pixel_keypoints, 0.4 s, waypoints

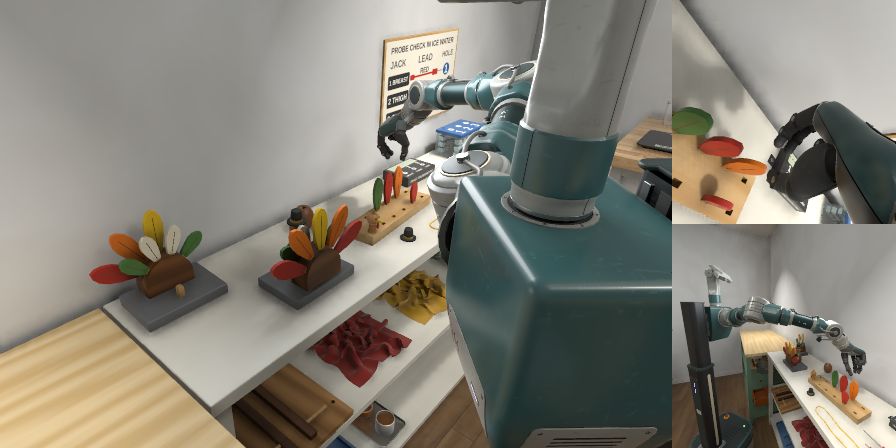R 164 -190 1302, 20 68 70, -81 -29 52, 26, tips 15 26 124, 24 67 125, 6 67 125, -10 41 66, -22 39 59. Base. Camera 619, 0 -88 -48

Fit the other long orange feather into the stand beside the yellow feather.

R558348515568403516557399512t500500500i500500500m500500500r500500499l500500499 B500500500
